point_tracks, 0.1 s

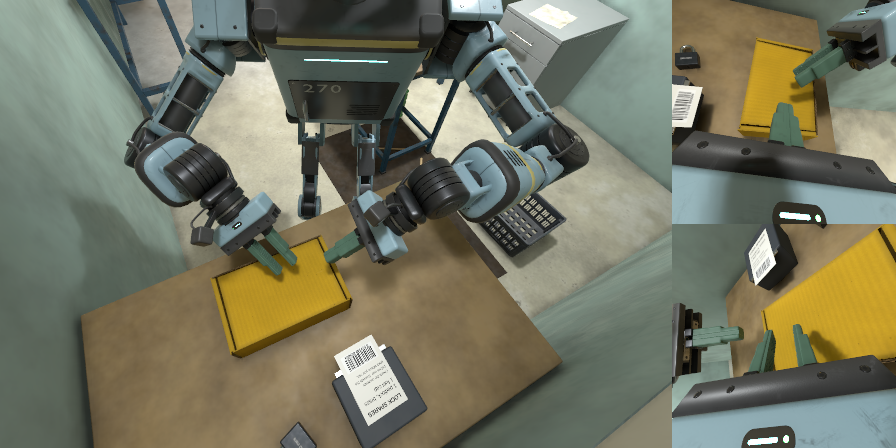R -96 70 544, 60 73 32, -80 53 29, 26. L -6 56 531, -76 52 40, -33 -83 45, 0. Base. Camera 638, 2 -49 -87
0: (235.1, 212.6, 0.506)
1: (291.6, 255.2, 0.538)
2: (272.8, 267.8, 0.551)
10: (387.9, 219.1, 0.483)
11: (330.0, 249.6, 0.536)
12: (333.7, 259.5, 0.527)
base: (0.000, 0.000, 0.000)

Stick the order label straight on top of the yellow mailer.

0: (242.7, 220.7, 0.499)
1: (298.8, 265.0, 0.528)
2: (280.4, 274.9, 0.547)
10: (387.7, 219.2, 0.484)
11: (329.7, 249.5, 0.536)
12: (333.5, 259.7, 0.527)
